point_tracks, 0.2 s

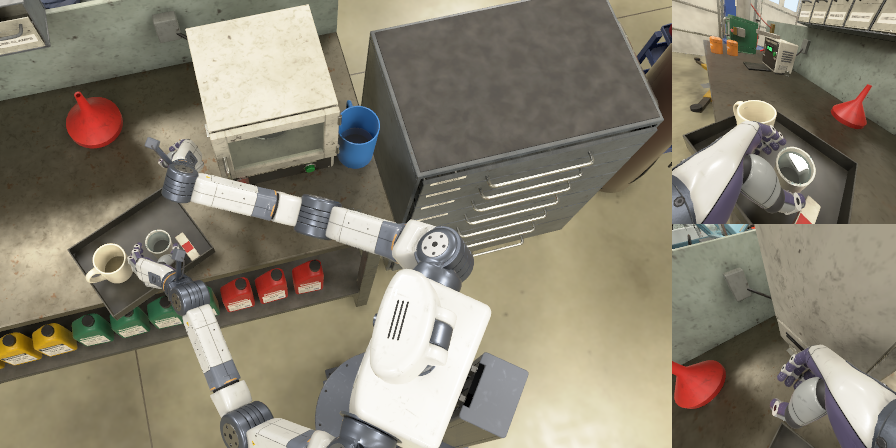R -416 -169 1779, -63 1 78, 57 -67 47, 26, tips 15 26 124, 21 68 125, 4 67 125, -13 68 122, -27 70 109. L -448 60 1795, -5 -50 86, 100 -3 4, 75, tips 15 -2 124, 21 -92 126, 4 -92 125, -13 -92 122, -28 -93 107. Base. Camera 1794, 3 -34 -94
0: (190.6, 150.7, 1.685)
1: (161.4, 160.7, 1.768)
2: (174.1, 149.2, 1.789)
3: (0.015, 0.026, 0.124)
4: (0.021, 0.068, 0.125)
5: (0.004, 0.067, 0.125)
6: (-0.013, 0.068, 0.122)
7: (-0.027, 0.070, 0.109)
10: (148.0, 274.2, 1.691)
11: (175.3, 246.6, 1.797)
12: (137.3, 247.6, 1.793)
13: (0.015, -0.002, 0.124)
14: (0.021, -0.092, 0.126)
15: (0.004, -0.092, 0.125)
16: (-0.013, -0.092, 0.122)
17: (-0.028, -0.093, 0.107)
base: (0.000, 0.000, 0.000)

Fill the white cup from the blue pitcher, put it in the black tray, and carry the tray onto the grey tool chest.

0: (190.6, 150.8, 1.685)
1: (161.4, 160.8, 1.768)
2: (174.1, 149.2, 1.789)
10: (142.9, 278.1, 1.654)
11: (171.3, 249.7, 1.759)
12: (132.6, 250.8, 1.755)
13: (0.016, -0.002, 0.124)
16: (-0.012, -0.091, 0.122)
